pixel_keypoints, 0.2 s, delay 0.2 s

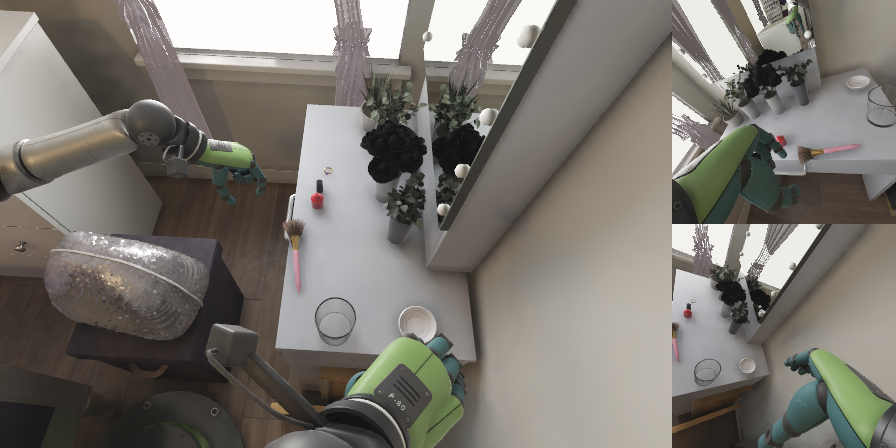R 50 167 398, -2 49 87, 74 -58 34, 96, tips 15 -12 123, 21 106 124, 4 106 125, -13 107 122, -28 104 102. L -184 -59 785, 7 66 75, -92 34 -21, 27, tips 15 -18 124, 16 -75 125, 6 -44 74, -10 -40 66, -21 -39 60. Camera 824, 2 -49 -87

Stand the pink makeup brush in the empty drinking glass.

R567711501 L430419587431491569449485563t499498500i499501500m500500500r500500500l500500499
